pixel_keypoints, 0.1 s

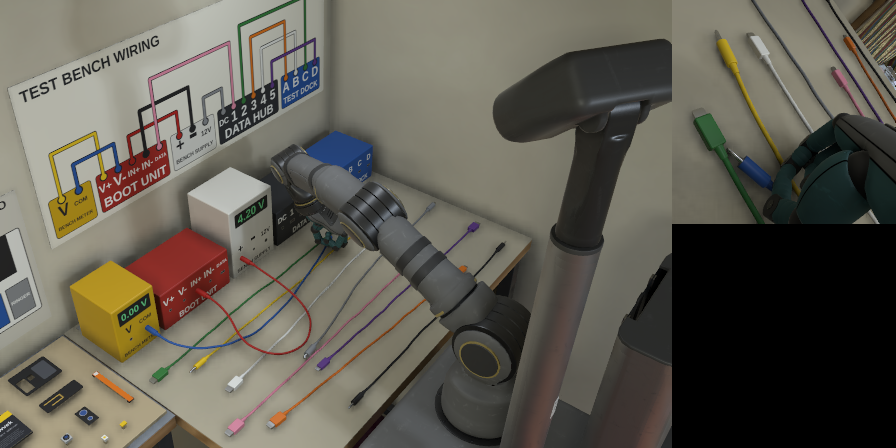R -19 50 1571, -19 70 68, 93 36 -11, 0, tips 15 36 88, 17 42 89, 6 36 54. Base. Camera 995, 2 -80 -61

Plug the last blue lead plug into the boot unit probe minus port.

R505468480490529481498534481t504519486i504482487m500500499 B500500500
